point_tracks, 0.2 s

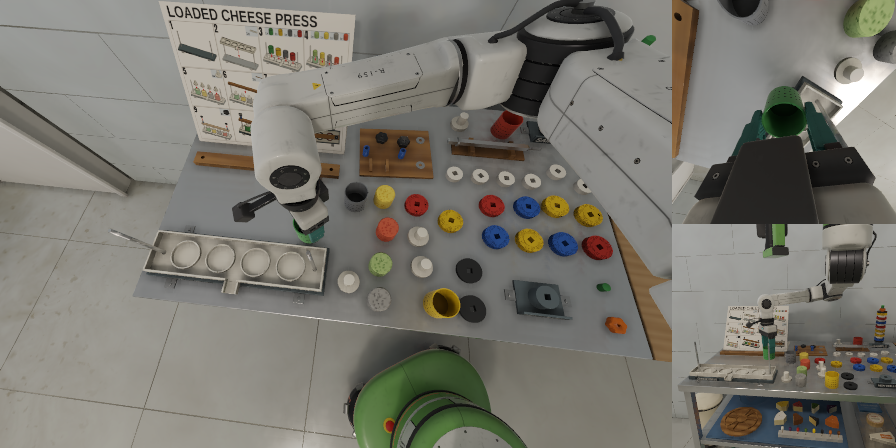R -57 -2 500, 1 36 93, 57 77 -30, 57. Base. Head -24 69. Camera 582, 0 -36 -93
0: (298.0, 193.9, 0.388)
1: (296.9, 207.7, 0.512)
2: (317.0, 236.8, 0.488)
base: (0.000, 0.000, 0.000)
head: (-0.419, 1.200)

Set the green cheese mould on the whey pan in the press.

0: (262.4, 198.1, 0.385)
1: (270.6, 211.8, 0.508)
2: (287.1, 239.7, 0.486)
